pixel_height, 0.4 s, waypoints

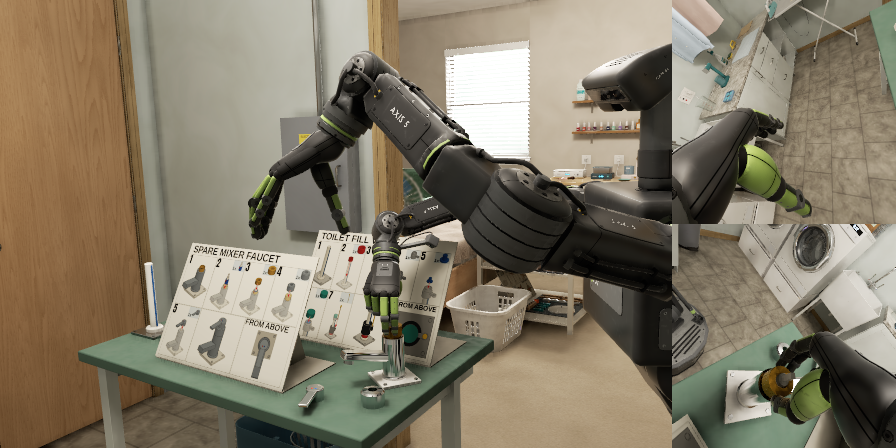R 100 448 1326, 0 100 -1, -19 -1 -98, 32, tips 11 24 124, 24 72 125, 6 71 125, -10 43 56, -22 42 51. L -55 151 892, 0 100 0, 99 0 -10, 96, tips 15 12 123, 21 -106 124, 4 -106 125, -13 -107 122, -28 -104 102. Base. Camera 572, -1 16 99, 100 5 0

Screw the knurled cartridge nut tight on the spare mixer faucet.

R393324123501554501486t514521494i498490498m500489497r500500500l500500500 L302226422500500500500 B500500500
